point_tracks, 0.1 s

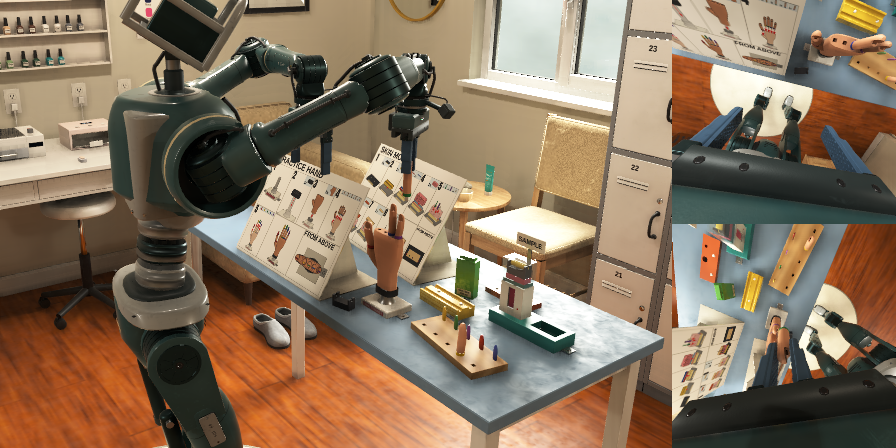R 156 -124 1603, -2 94 35, -41 31 -86, 17. L -58 -137 1677, -1 94 34, 59 29 -76, 110. Base. Camera 806, 1 -94 -35
0: (410.5, 110.4, 1.562)
1: (410.0, 163.5, 1.619)
2: (404.5, 167.6, 1.587)
10: (309.0, 109.4, 1.635)
11: (325.6, 168.8, 1.628)
12: (293.5, 155.9, 1.726)
base: (0.000, 0.000, 0.000)

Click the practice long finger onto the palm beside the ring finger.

0: (398.3, 105.8, 1.598)
1: (398.7, 158.9, 1.647)
2: (393.4, 160.7, 1.633)
10: (309.1, 109.2, 1.635)
11: (325.7, 168.6, 1.627)
12: (293.6, 155.8, 1.726)
